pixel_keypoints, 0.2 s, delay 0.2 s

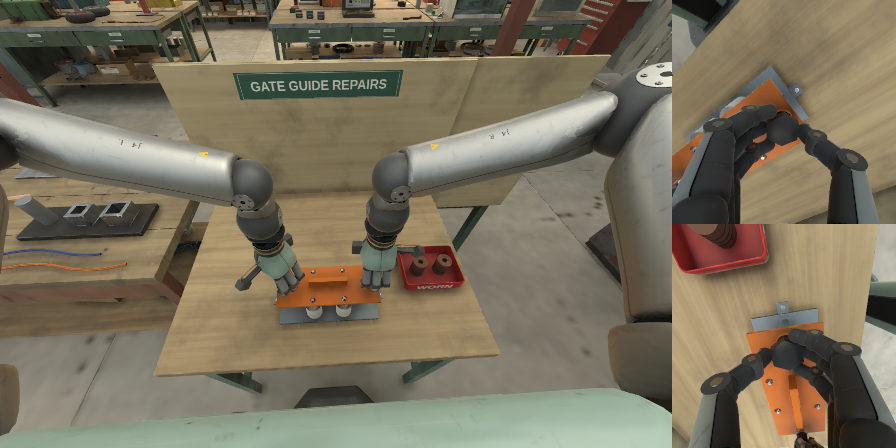R 92 127 615, 0 64 76, -3 76 -64, 32, tips 0 -22 144, 23 14 145, 0 27 147, -23 17 145. L -135 138 604, -1 64 77, -79 -48 39, 32, tips 0 24 145, 23 -17 145, 0 -26 147, -23 -17 145. Base. Camera 1521, 0 -64 -77

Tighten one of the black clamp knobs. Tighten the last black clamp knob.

R542534497541568483529578516t500508497i500500500m500488497r500498499 L438542501447571504445591499t500491497i500500500m500509498r500500500 B500500500
